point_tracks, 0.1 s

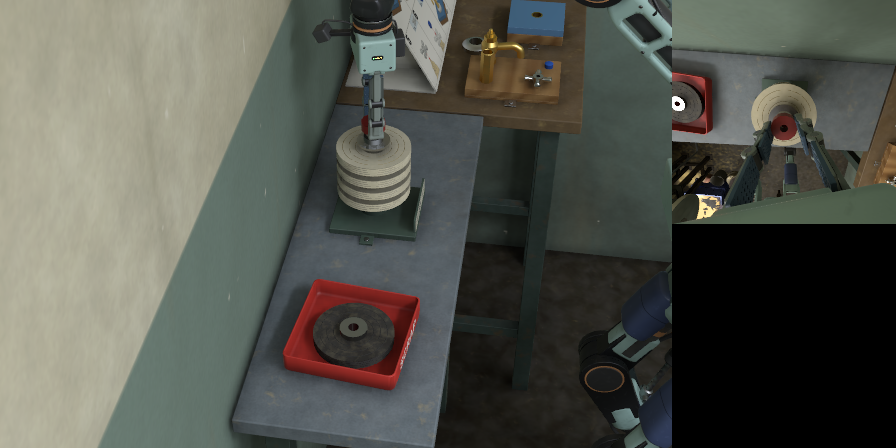R 63 -178 1902, 3 75 66, -14 -65 75, 38. Base. Camera 2164, -3 -76 -65
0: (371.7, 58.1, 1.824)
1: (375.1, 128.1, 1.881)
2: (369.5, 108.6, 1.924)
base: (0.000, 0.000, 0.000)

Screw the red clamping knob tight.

0: (371.8, 58.0, 1.824)
1: (374.1, 126.0, 1.885)
2: (370.5, 110.4, 1.920)
